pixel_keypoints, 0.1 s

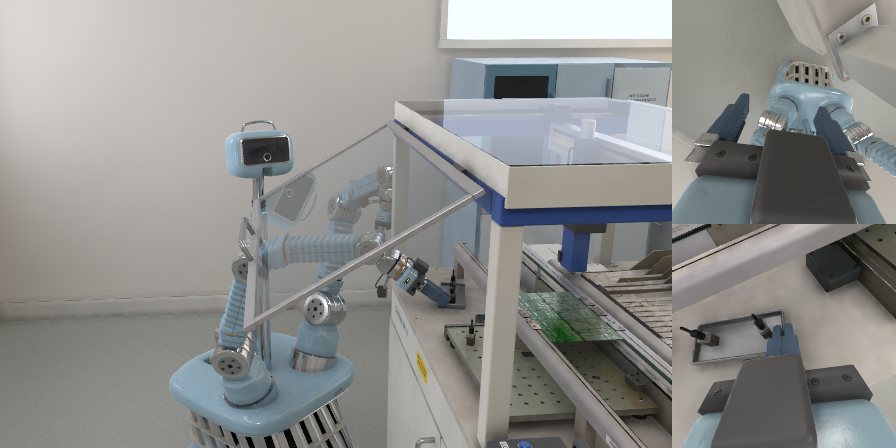R 268 187 1688, 82 58 1, -18 28 -94, 4. L 163 74 2042, 0 96 28, -63 22 -74, 94. Camera 1506, 0 -96 -28

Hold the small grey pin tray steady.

R567571494605608500606615496 L554478500542542500563528500
